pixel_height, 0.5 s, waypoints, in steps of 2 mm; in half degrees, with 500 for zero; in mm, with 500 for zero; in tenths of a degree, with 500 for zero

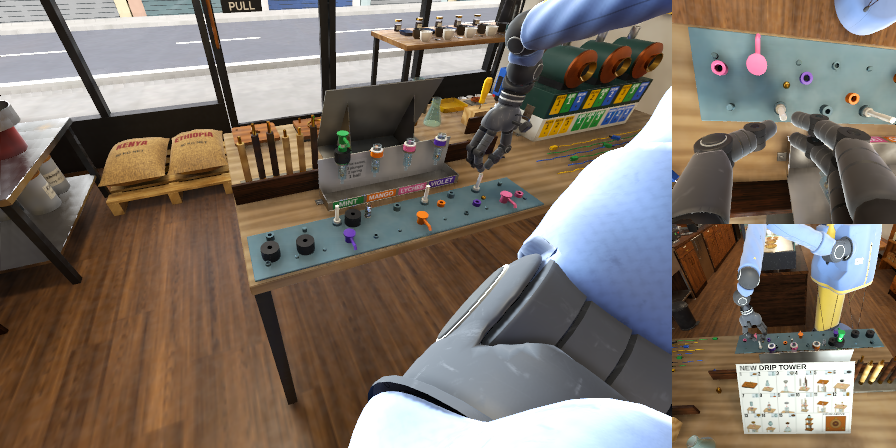R 448 472 811, -9 99 -6, -94 -11 -33, 17, tips 0 -21 176, 15 19 177, -15 19 178. Base. Camera 1374, 0 66 75, 100 0 0

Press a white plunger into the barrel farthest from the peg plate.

R480169439500500500503t500499501i500502501m500502501 B500500500
